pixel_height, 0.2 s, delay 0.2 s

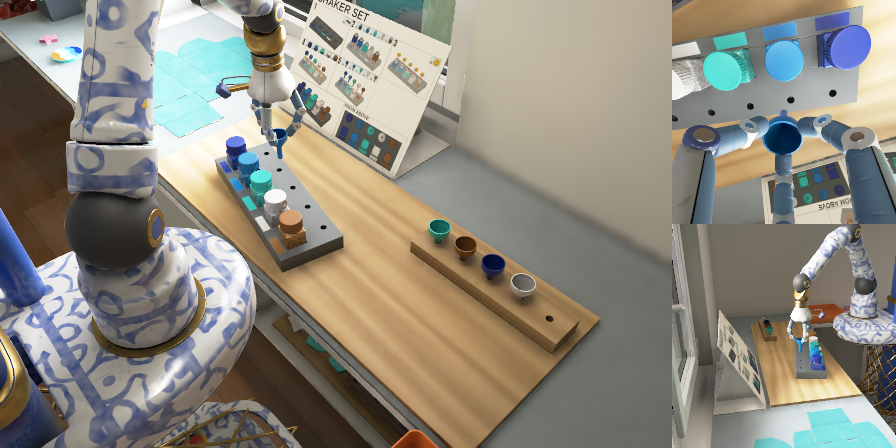R -134 648 944, 0 100 1, 19 -1 98, 33, tips 0 -25 146, 20 12 146, -22 12 146. Base. Camera 798, -2 69 72, 100 2 0

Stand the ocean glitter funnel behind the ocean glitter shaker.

R272135135501497500485t500516493i481489490m520487489 B500500500
